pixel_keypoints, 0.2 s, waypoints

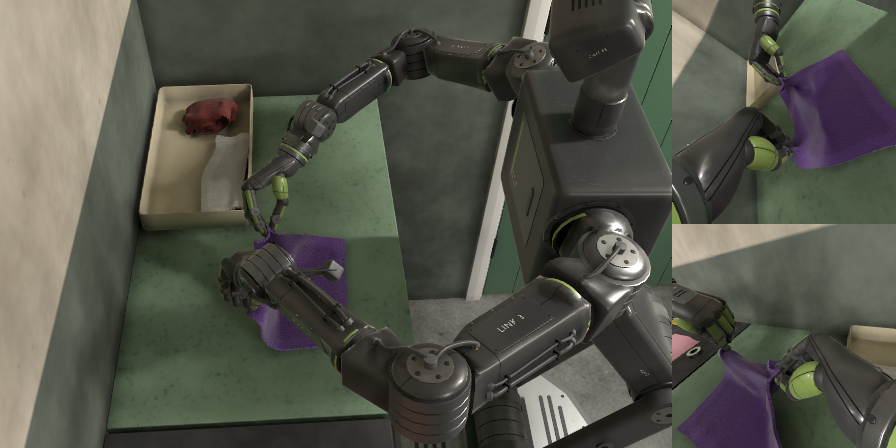R -126 8 1344, 6 100 0, -98 6 -20, 0, tips 16 40 123, 22 52 125, 2 47 126, -12 47 122, -28 49 109. L -137 127 1226, -18 69 70, 23 72 -66, 0, tips 15 -42 124, 22 -54 127, 5 -43 122, -12 -47 122, -28 -49 109. Base. Camera 1959, 0 -68 -74

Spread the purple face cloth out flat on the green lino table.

R408421512417518512407519513t504531483i497479490m503489493r500501500l500501500 L403561516398637515396623515t506462478i496527488m500504498r500500500l500499500 B500500500
